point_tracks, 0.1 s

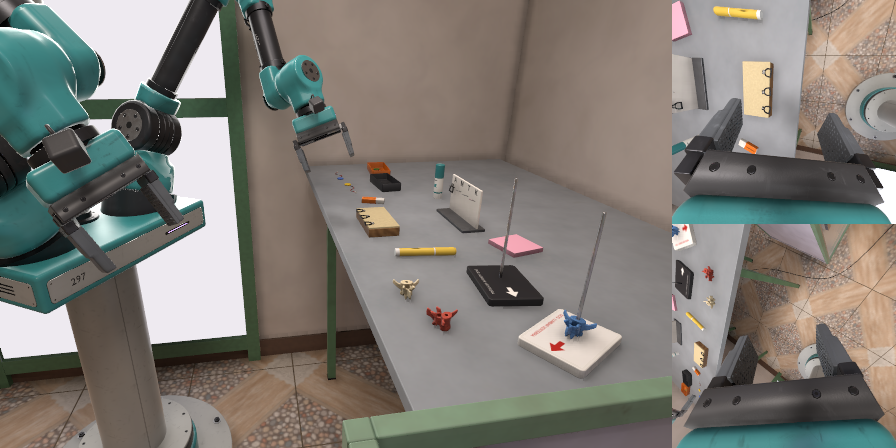R -213 14 460, 51 81 29, -63 59 -51, 73. L -17 -145 956, 34 94 -1, -94 34 7, 94. Camera 376, 0 -93 -37
0: (57.8, 139.0, 0.425)
1: (172.2, 210.9, 0.484)
2: (97.1, 263.2, 0.437)
10: (309.1, 107.0, 0.957)
11: (303.3, 166.5, 0.961)
12: (351.3, 148.8, 0.952)

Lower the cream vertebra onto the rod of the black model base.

0: (104.5, 142.5, 0.446)
1: (199.5, 217.5, 0.505)
2: (144.4, 256.8, 0.462)
10: (309.1, 107.0, 0.957)
11: (303.3, 166.5, 0.961)
12: (351.3, 148.7, 0.952)
